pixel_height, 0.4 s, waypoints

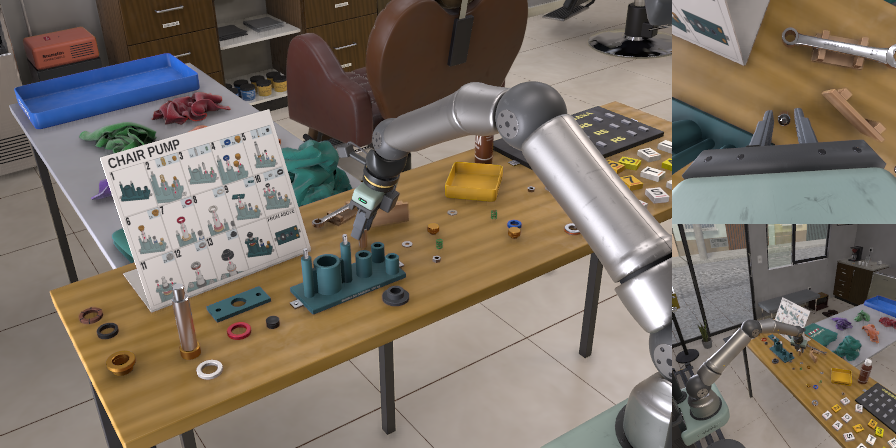R 3 818 1369, -30 94 17, 49 0 87, 30. Base. Camera 861, -3 51 86, 100 6 0

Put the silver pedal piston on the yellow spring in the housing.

R361225048499501499470 B500500500
